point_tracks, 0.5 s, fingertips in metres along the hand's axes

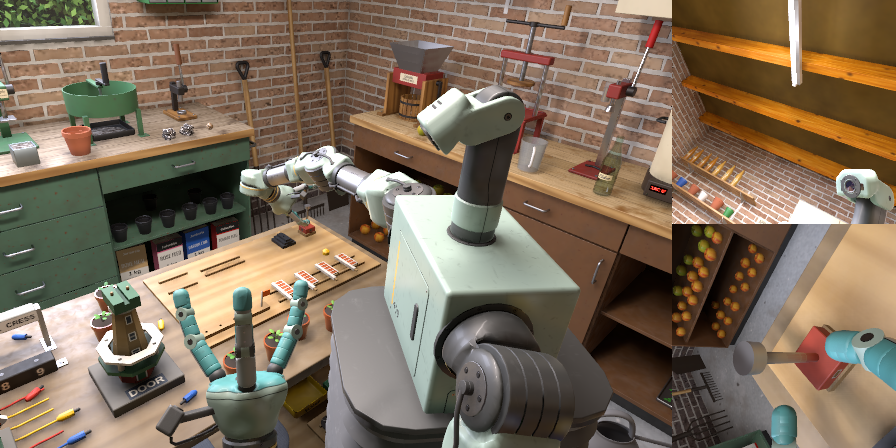R -108 -37 1569, 55 35 76, -52 85 -2, 103, tips 0 -103 134, 33 19 146, -33 19 147. L -106 83 545, -7 -99 9, 19 -10 -98, 142, tips 0 82 147, 71 -41 147, -71 -41 147. Base. Camera 813, 5 -88 -48
0: (278.7, 197.4, 1.477)
1: (311.8, 195.5, 1.570)
2: (292.2, 227.6, 1.568)
3 thumb: (0.000, -0.103, 0.134)
4 index: (0.033, 0.019, 0.146)
5 middle: (-0.033, 0.019, 0.147)
10: (247.3, 404.2, 0.534)
11: (241.5, 299.7, 0.466)
12: (241.7, 293.0, 0.624)
13 thumb: (0.000, 0.082, 0.147)
14 index: (0.071, -0.041, 0.147)
15 middle: (-0.071, -0.041, 0.147)
base: (0.000, 0.000, 0.000)

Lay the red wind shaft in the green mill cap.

0: (282.0, 206.7, 1.498)
1: (314.6, 203.7, 1.592)
2: (294.3, 236.6, 1.590)
3 thumb: (0.000, -0.112, 0.128)
4 index: (0.032, 0.018, 0.146)
5 middle: (-0.032, 0.019, 0.147)
10: (247.2, 404.1, 0.534)
11: (241.7, 299.5, 0.466)
12: (241.7, 292.9, 0.624)
